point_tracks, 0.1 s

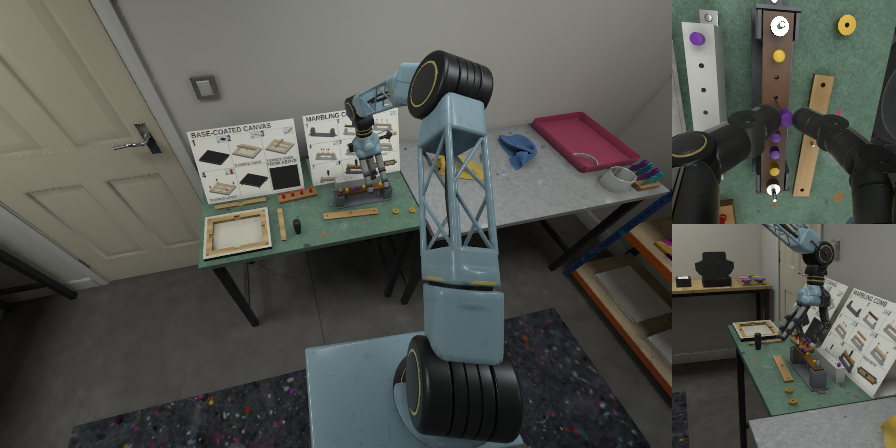R 136 -205 1161, 20 66 72, 22 69 -69, 8, tips 0 -15 176, 30 107 171, 0 17 178, -30 100 173. Camera 955, 0 -60 -80
0: (365.3, 146.0, 1.075)
1: (368.0, 169.7, 1.171)
2: (370.1, 173.7, 1.152)
3: (0.000, -0.015, 0.176)
4: (0.030, 0.107, 0.171)
5: (0.000, 0.017, 0.178)
6: (-0.030, 0.100, 0.173)

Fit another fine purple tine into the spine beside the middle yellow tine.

0: (365.2, 146.5, 1.082)
1: (368.4, 170.9, 1.174)
2: (369.9, 173.6, 1.160)
3: (0.000, -0.009, 0.174)
4: (0.030, 0.111, 0.168)
5: (0.000, 0.010, 0.175)
